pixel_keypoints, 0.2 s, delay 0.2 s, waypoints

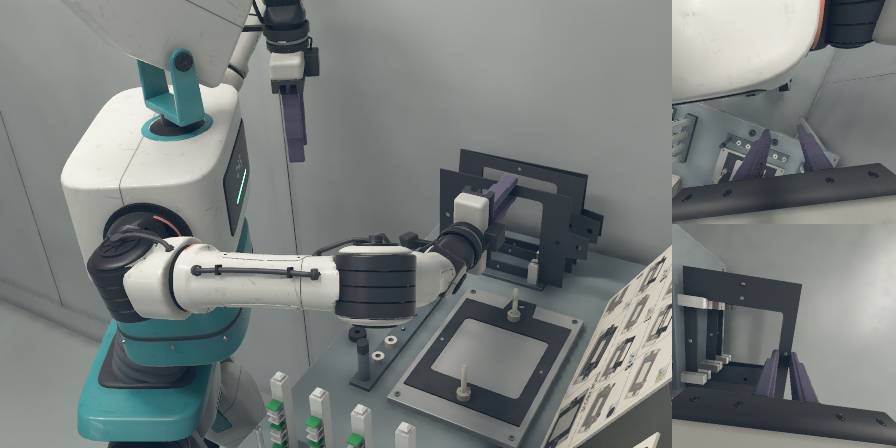R 285 -57 1290, 53 -48 70, -6 -84 -54, 19. L -61 -126 1250, 6 84 54, 2 -54 84, 48. Base. Camera 828, -6 -84 -53

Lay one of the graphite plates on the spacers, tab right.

R642497498669456496670433501 L454278500462369500460397500 B500500500
